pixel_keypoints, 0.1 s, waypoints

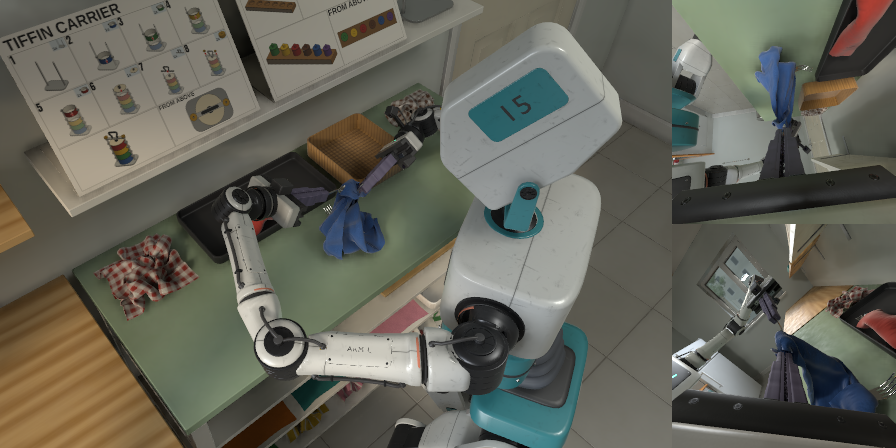R 69 -88 1402, -62 67 -42, -42 16 89, 2. L -35 -65 1307, 63 -13 77, -69 -56 47, 3. Base. Camera 1942, 0 -67 -74

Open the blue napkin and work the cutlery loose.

R556398501529444504526446499 L446463499481451498486457500 B500500500
